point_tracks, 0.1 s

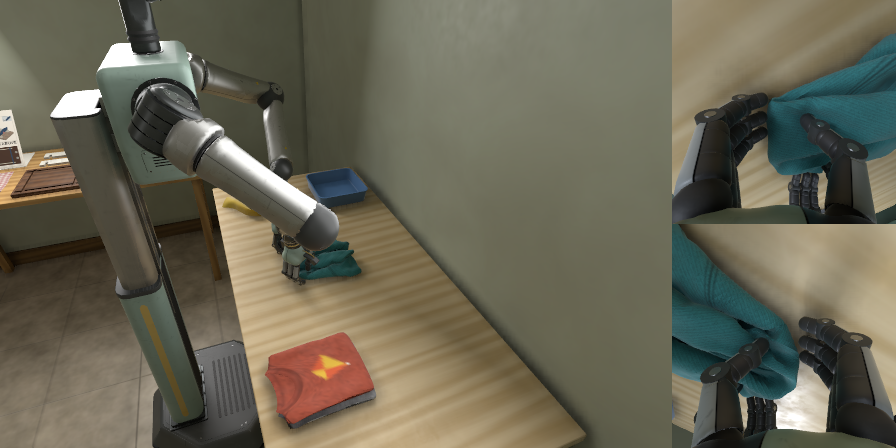R -111 161 1287, 12 71 69, -60 61 -52, 34, tips 0 -26 145, 23 25 147, 0 25 146, -23 25 147. L -156 89 1393, 21 83 52, 96 -6 -27, 38, tips 0 28 145, 23 -26 147, 0 -27 146, -23 -27 146. Base. Camera 897, 0 -82 -57
0: (294.7, 247.4, 1.204)
1: (306.9, 266.1, 1.301)
2: (296.5, 277.0, 1.273)
3: (0.000, -0.026, 0.145)
4: (0.023, 0.025, 0.147)
5: (0.000, 0.025, 0.146)
6: (-0.023, 0.025, 0.147)
10: (282.6, 220.0, 1.331)
11: (299.3, 247.2, 1.386)
12: (284.5, 248.0, 1.401)
13: (0.000, 0.028, 0.145)
14: (0.023, -0.026, 0.147)
15: (0.000, -0.027, 0.146)
16: (-0.023, -0.027, 0.146)
base: (0.000, 0.000, 0.000)

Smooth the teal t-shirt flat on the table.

0: (294.2, 248.3, 1.209)
1: (306.5, 266.7, 1.307)
2: (296.0, 277.8, 1.278)
3: (0.000, -0.027, 0.144)
4: (0.023, 0.025, 0.146)
6: (-0.023, 0.025, 0.146)
10: (283.1, 221.1, 1.333)
11: (299.7, 248.2, 1.388)
12: (285.0, 249.0, 1.404)
13: (0.000, 0.029, 0.145)
14: (0.023, -0.026, 0.146)
